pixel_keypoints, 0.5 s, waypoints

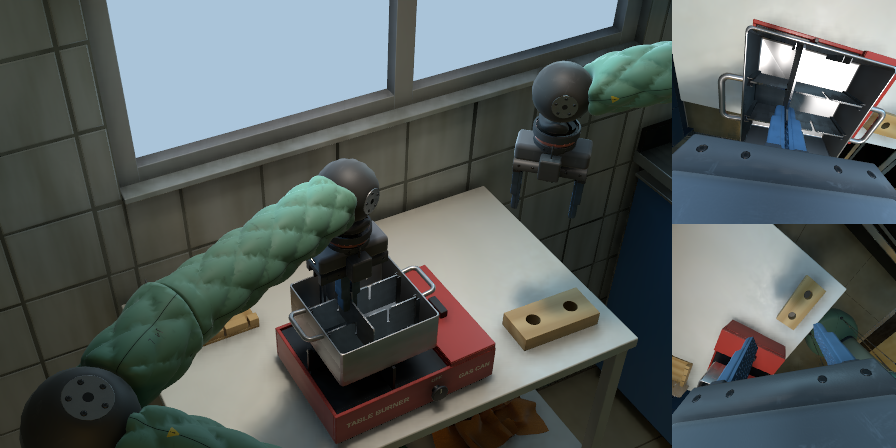R 331 -32 1465, 1 77 64, 96 18 -23, 80. L 18 115 1384, 1 77 64, 88 -31 36, 2. Camera 1985, -1 -77 -64

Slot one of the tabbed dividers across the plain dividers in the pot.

R716377500674461500737477500 L510533507516619506505625507
